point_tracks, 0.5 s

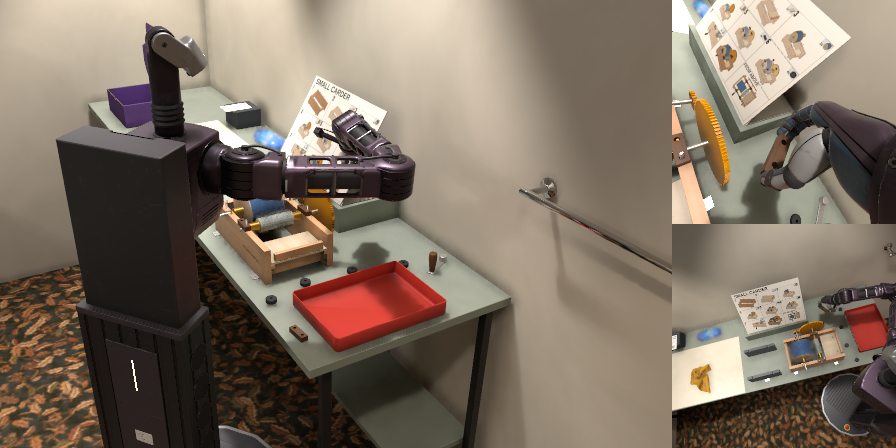R 34 -132 1819, -16 84 52, 46 -41 79, 47, tips 13 6 105, 20 65 105, 6 65 105, -9 36 47, -18 35 43. Base. Camera 963, 1 -88 -47
0: (355.7, 132.6, 1.756)
1: (342.1, 177.9, 1.793)
2: (353.3, 169.2, 1.845)
3: (0.013, 0.006, 0.105)
4: (0.020, 0.065, 0.105)
5: (0.006, 0.065, 0.105)
6: (-0.009, 0.036, 0.047)
7: (-0.018, 0.035, 0.043)
base: (0.000, 0.000, 0.000)

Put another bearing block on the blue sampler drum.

0: (320.0, 127.4, 1.827)
1: (312.4, 172.0, 1.858)
2: (312.6, 164.6, 1.904)
3: (0.014, 0.030, 0.102)
4: (0.019, 0.053, 0.103)
5: (0.005, 0.054, 0.102)
7: (-0.018, 0.034, 0.043)
